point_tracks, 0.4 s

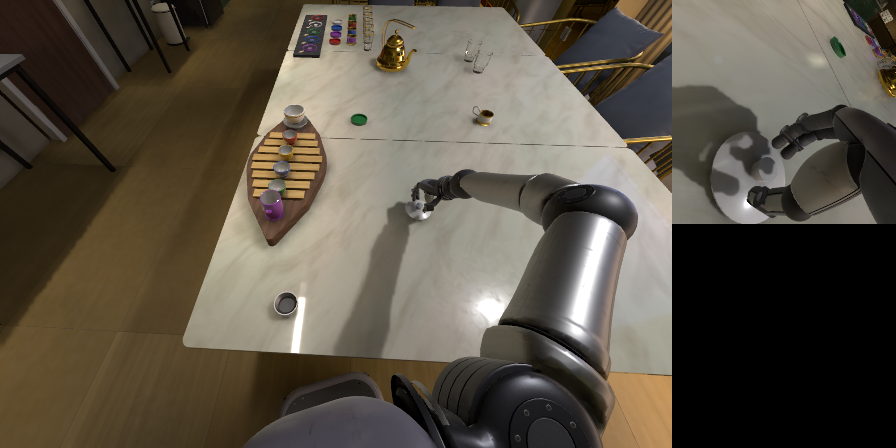R 264 -64 818, 0 57 82, -35 -77 54, 38, tips 13 14 105, 20 64 105, 5 65 105, -9 34 56. Base. Head -15 55. Camera 674, 0 -57 -82
0: (431.0, 174.4, 0.720)
1: (424.6, 209.2, 0.803)
2: (414.8, 195.7, 0.834)
3: (0.013, 0.014, 0.105)
4: (0.020, 0.064, 0.105)
5: (0.005, 0.065, 0.105)
6: (-0.009, 0.034, 0.056)
base: (0.000, 0.000, 0.000)
head: (-0.262, 0.958)

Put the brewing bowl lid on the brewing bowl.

0: (429.7, 177.1, 0.728)
1: (423.5, 211.3, 0.811)
2: (413.8, 197.8, 0.842)
